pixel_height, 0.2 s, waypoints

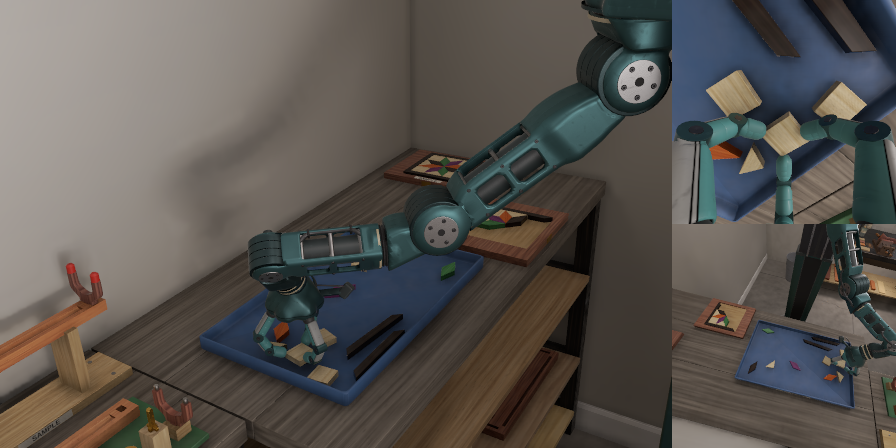R -104 769 1079, 0 100 0, -38 0 -93, 42, tips 0 -31 137, 25 14 136, -25 15 137. Base. Camera 791, -2 43 90, 100 5 0

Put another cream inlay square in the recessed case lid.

R297337045498500500485t500503499i496498499m504498498 B501500500
